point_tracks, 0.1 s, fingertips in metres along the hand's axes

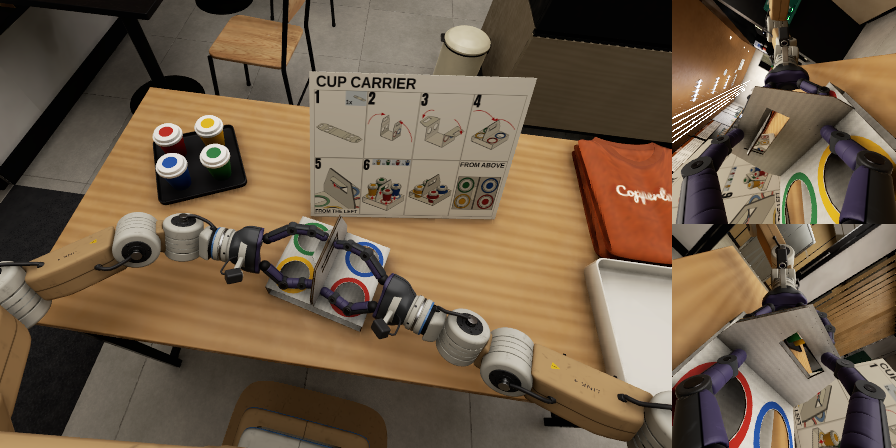R -3 83 621, -85 -40 33, 24 -87 -44, 87, tips 0 -52 146, 0 52 147. L -38 68 623, 98 19 4, -19 85 49, 90, tips 0 51 146, 0 -55 147. Base. Camera 678, 3 -49 -87
0: (394.2, 301.2, 0.581)
1: (326.5, 292.7, 0.645)
2: (340.5, 244.2, 0.598)
3 thumb: (0.000, -0.052, 0.146)
4 index: (0.000, 0.052, 0.147)
10: (247.5, 248.2, 0.618)
11: (309.1, 284.0, 0.650)
12: (318.7, 235.2, 0.596)
13 thumb: (0.000, 0.051, 0.146)
14 index: (0.000, -0.055, 0.147)
base: (0.000, 0.000, 0.000)

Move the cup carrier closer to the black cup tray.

0: (393.8, 300.2, 0.583)
1: (326.2, 292.3, 0.648)
2: (340.5, 242.7, 0.599)
3 thumb: (0.000, -0.055, 0.146)
10: (250.4, 249.0, 0.620)
11: (310.8, 285.4, 0.653)
12: (321.9, 237.4, 0.600)
13 thumb: (0.000, 0.054, 0.146)
14 index: (0.000, -0.052, 0.147)
